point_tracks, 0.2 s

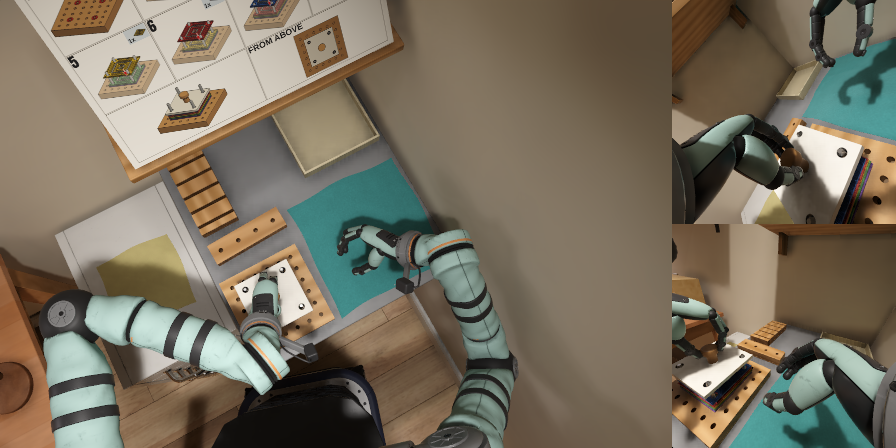R 26 65 1023, -54 52 66, -56 -81 18, 30, tips 13 18 105, 18 60 105, 4 61 105. L -116 131 1024, -3 12 99, 11 99 -12, 20, tips 13 -21 104, 19 -54 105, 4 -54 105. Base. Camera 1147, 1 -22 -97
0: (389.3, 224.8, 0.943)
1: (357.1, 270.4, 1.018)
2: (341.5, 247.8, 1.027)
3: (0.013, 0.018, 0.105)
4: (0.018, 0.060, 0.105)
5: (0.004, 0.061, 0.105)
10: (264.7, 295.4, 0.905)
11: (271.9, 306.4, 1.022)
12: (269.8, 284.1, 1.027)
13: (0.013, -0.021, 0.104)
14: (0.019, -0.054, 0.105)
15: (0.004, -0.054, 0.105)
base: (0.000, 0.000, 0.000)

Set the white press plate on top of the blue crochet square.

0: (389.3, 224.8, 0.943)
1: (357.1, 270.4, 1.018)
2: (341.5, 247.6, 1.027)
4: (0.018, 0.061, 0.105)
10: (264.7, 296.0, 0.911)
11: (271.5, 302.7, 1.028)
12: (270.2, 288.6, 1.031)
13: (0.014, -0.038, 0.100)
14: (0.018, -0.043, 0.102)
15: (0.004, -0.049, 0.103)
